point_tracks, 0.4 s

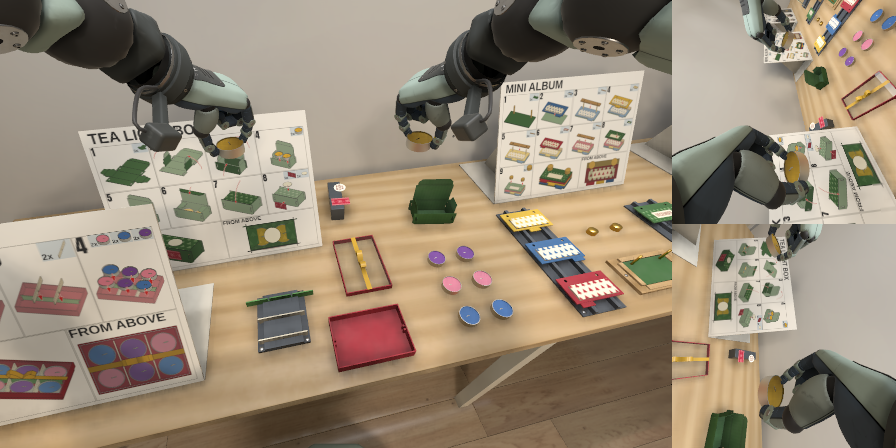R 124 -129 418, 22 46 86, -72 -52 46, 20, tips 13 16 104, 13 61 105, 5 37 56, -8 35 50. L -151 -115 403, -21 46 86, -71 53 -46, 20, tips 13 -16 104, 13 -61 106, 5 -37 56, -8 -35 50. Base. Head 0 46. Camera 525, 0 -69 -72
0: (423.2, 56.2, 0.315)
1: (431.4, 140.2, 0.409)
2: (408.0, 129.8, 0.427)
3: (0.013, 0.016, 0.104)
4: (0.013, 0.061, 0.105)
5: (0.005, 0.037, 0.056)
6: (-0.008, 0.035, 0.050)
10: (215.0, 60.2, 0.299)
11: (215.2, 147.2, 0.394)
12: (240.4, 135.8, 0.412)
13: (0.013, -0.016, 0.104)
14: (0.013, -0.061, 0.106)
15: (0.005, -0.037, 0.056)
16: (-0.008, -0.035, 0.050)
base: (0.000, 0.000, 0.000)
head: (0.000, 0.801)

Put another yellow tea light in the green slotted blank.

0: (424.0, 56.3, 0.315)
1: (427.4, 138.3, 0.412)
2: (412.8, 131.8, 0.424)
3: (0.014, 0.023, 0.104)
4: (0.013, 0.054, 0.104)
10: (215.9, 60.0, 0.299)
11: (220.6, 144.9, 0.397)
12: (236.4, 137.8, 0.408)
13: (0.013, -0.021, 0.103)
14: (0.013, -0.057, 0.104)
15: (0.005, -0.037, 0.057)
base: (0.049, -0.107, 0.020)
